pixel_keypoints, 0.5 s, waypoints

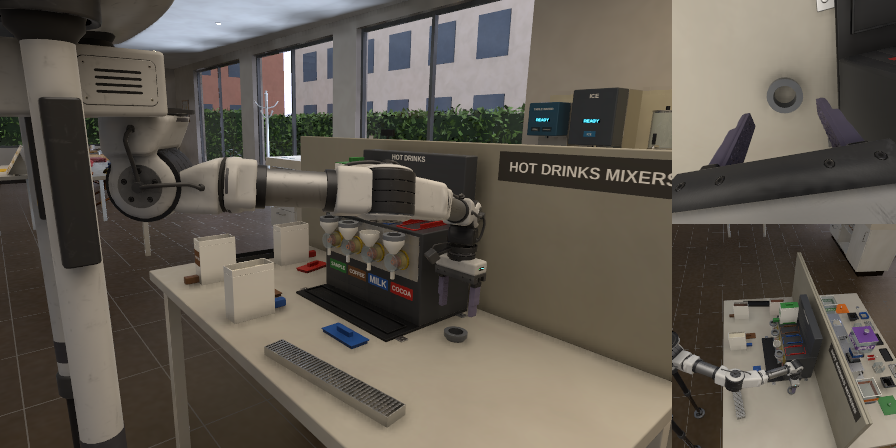R 289 194 1072, -2 98 21, -61 -18 77, 74. Base. Camera 1246, 0 -98 -21

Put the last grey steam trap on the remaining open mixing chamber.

R621571511635653510603633510 B500500500
